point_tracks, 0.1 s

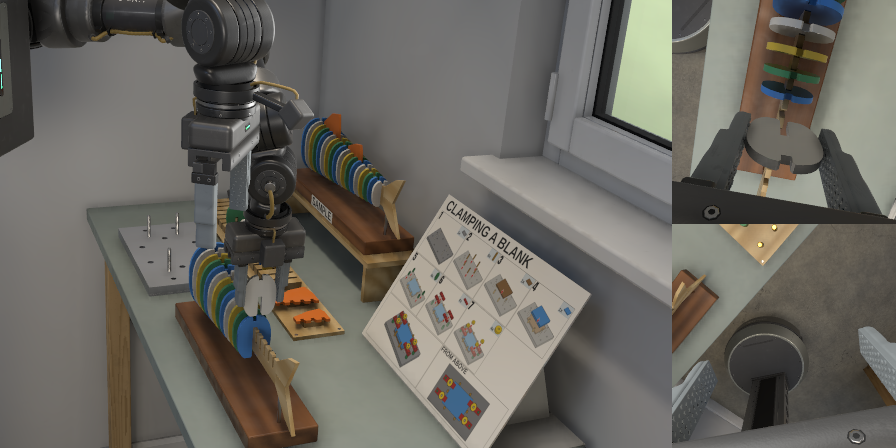R -125 -8 1067, -7 93 37, -19 35 -92, 110. L -117 108 1467, -12 87 48, 92 -8 38, 51. Base. Camera 835, 7 -93 -37
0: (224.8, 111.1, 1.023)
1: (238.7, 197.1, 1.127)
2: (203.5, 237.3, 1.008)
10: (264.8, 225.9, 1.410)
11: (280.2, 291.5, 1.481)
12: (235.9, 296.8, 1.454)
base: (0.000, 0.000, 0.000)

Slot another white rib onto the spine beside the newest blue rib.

0: (224.8, 111.3, 1.023)
1: (238.8, 197.2, 1.127)
2: (203.5, 237.5, 1.007)
10: (264.8, 227.5, 1.410)
11: (278.2, 293.2, 1.480)
12: (237.9, 298.0, 1.456)
